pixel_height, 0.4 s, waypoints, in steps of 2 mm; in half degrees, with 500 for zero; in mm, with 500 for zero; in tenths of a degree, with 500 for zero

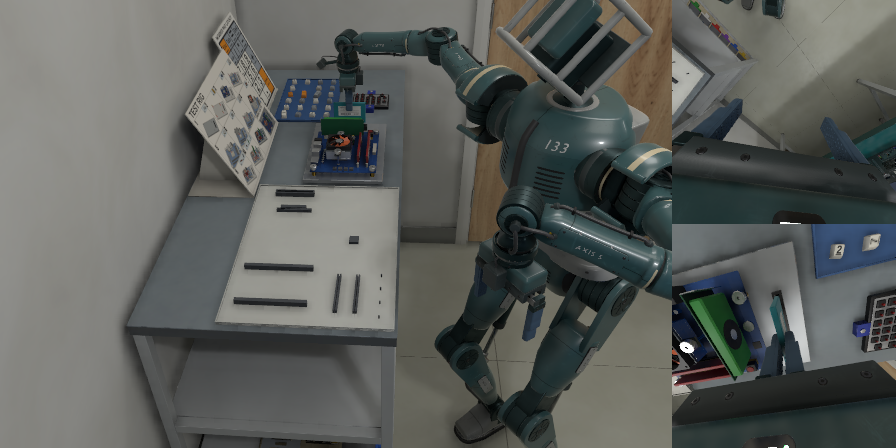R 2 966 1836, 0 100 0, 9 0 100, 6. L 250 801 775, 0 100 0, 50 0 -87, 110. Base. Camera 1916, -3 62 79, 100 4 0

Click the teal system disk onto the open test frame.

R348107471500500501494 B500500500
